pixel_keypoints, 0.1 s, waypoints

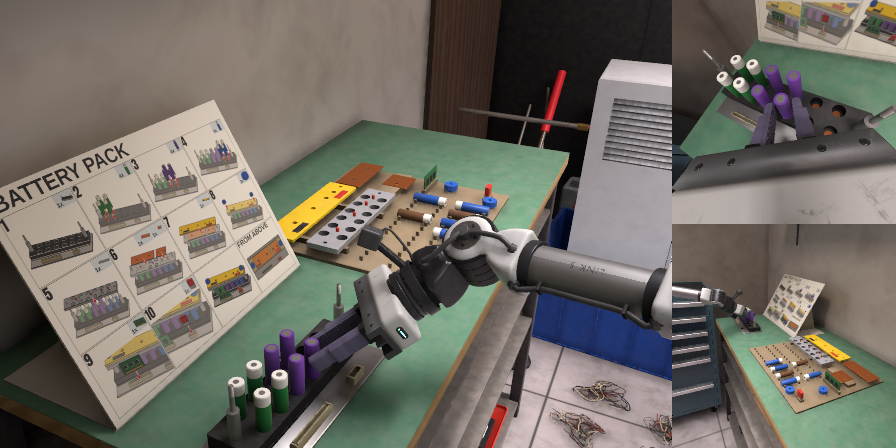R -20 154 791, -81 55 18, -11 -45 89, 24. Base. Camera 557, 0 -89 -45

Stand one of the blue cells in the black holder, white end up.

R572583487491679487488647488 B500500500
